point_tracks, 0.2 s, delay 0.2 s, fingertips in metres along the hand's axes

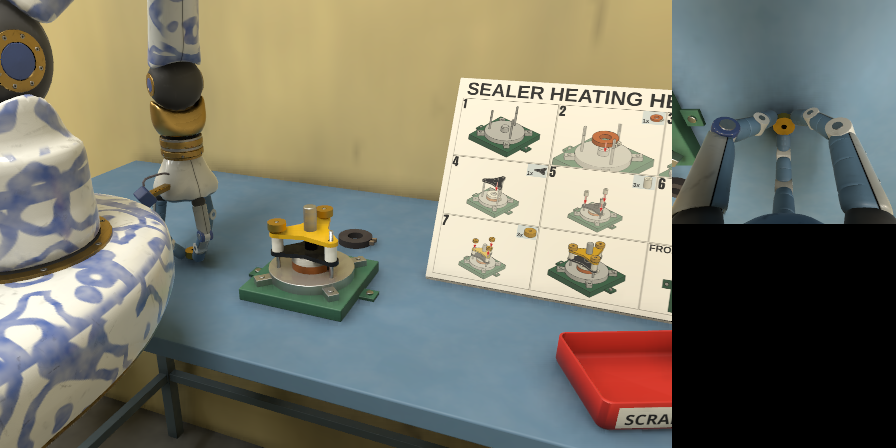R -220 38 890, 0 92 39, -61 -31 73, 20, tips 0 -17 146, 15 9 147, -16 9 147. Base. Camera 404, 0 -92 -39
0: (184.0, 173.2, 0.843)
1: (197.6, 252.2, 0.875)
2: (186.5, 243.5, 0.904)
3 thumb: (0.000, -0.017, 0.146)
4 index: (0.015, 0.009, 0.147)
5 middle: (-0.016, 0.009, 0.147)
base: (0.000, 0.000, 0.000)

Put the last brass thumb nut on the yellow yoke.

0: (182.0, 153.2, 0.832)
1: (193.6, 232.5, 0.869)
2: (186.7, 227.3, 0.888)
3 thumb: (0.000, -0.009, 0.143)
4 index: (0.003, 0.002, 0.141)
5 middle: (-0.004, 0.002, 0.141)
